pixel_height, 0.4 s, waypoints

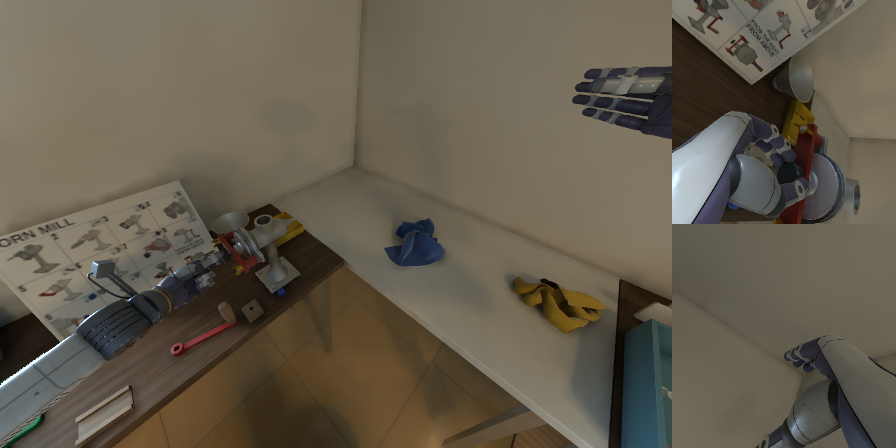R 356 48 358, -79 2 62, 62 4 79, 96, tips 15 -12 123, 21 106 124, 4 106 125, -13 107 122, -28 104 102. L -295 429 377, 71 0 70, 55 -62 -56, 23, tips 24 -27 124, 24 -63 124, 6 -67 126, -10 -43 56, -22 -42 51. Head -2 40. Camera 620, 0 64 76, 100 0 0

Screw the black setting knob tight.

R597080572 L219258189500501500528t492513500i500483501m500488500r500502506l500501504
